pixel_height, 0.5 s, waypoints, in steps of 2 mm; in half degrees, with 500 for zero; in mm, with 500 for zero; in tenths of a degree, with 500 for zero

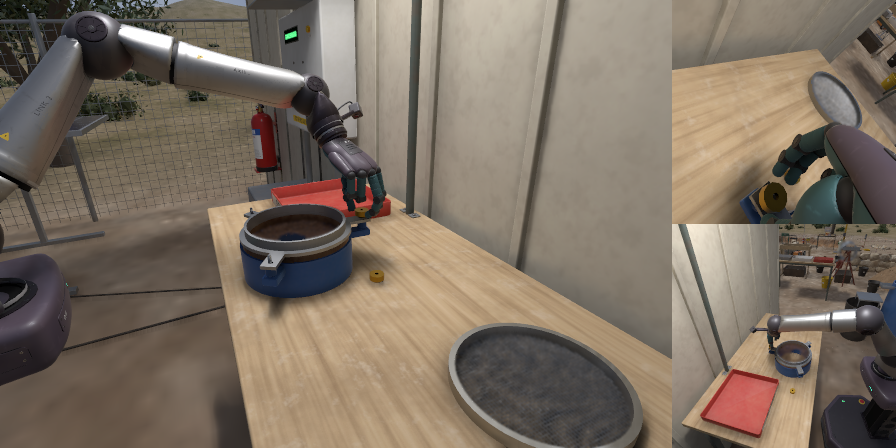R 39 257 692, 0 100 1, 71 1 -70, 35, tips 15 22 124, 24 71 125, 7 71 125, -10 40 66, -22 40 59. Base. Camera 1162, -2 39 92, 100 4 0

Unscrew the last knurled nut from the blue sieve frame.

R360207452499607500499t500500500i500501500m500500500r500500500l500500499 B500500500
